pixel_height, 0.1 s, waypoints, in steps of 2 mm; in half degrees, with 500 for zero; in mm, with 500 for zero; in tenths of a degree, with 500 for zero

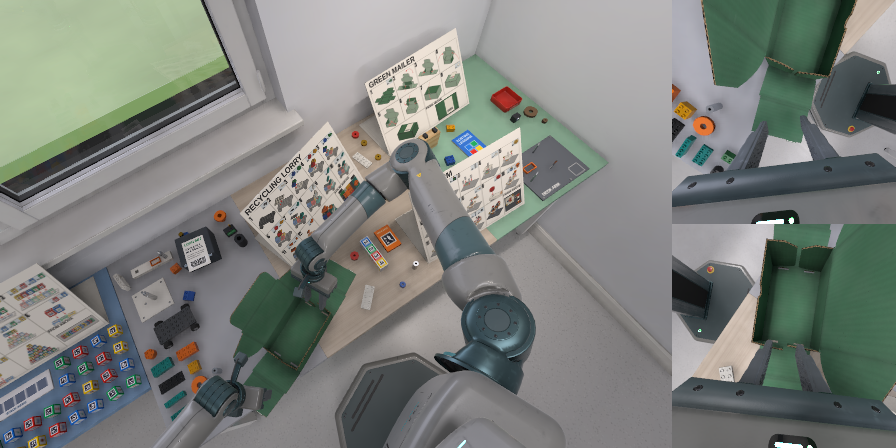R -155 1112 245, -9 96 -26, -85 5 52, 43. L -311 1085 -14, 4 100 3, 99 -4 -12, 60. Base. Camera 1197, -7 91 41, 100 8 0

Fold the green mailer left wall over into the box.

R315300040500500499501 L249403053502439493468 B500500500
